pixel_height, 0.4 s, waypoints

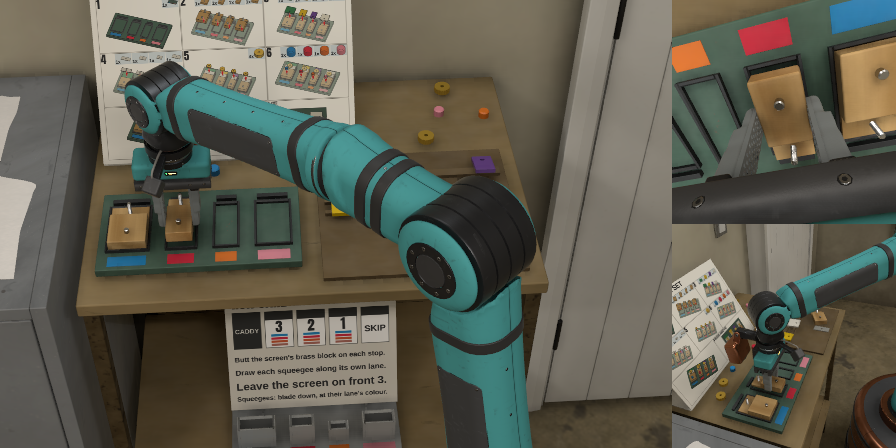R -246 1163 1245, 0 100 0, -100 0 -6, 39. Camera 1211, 0 69 73, 100 1 0

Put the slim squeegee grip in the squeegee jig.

R178217045500500500461
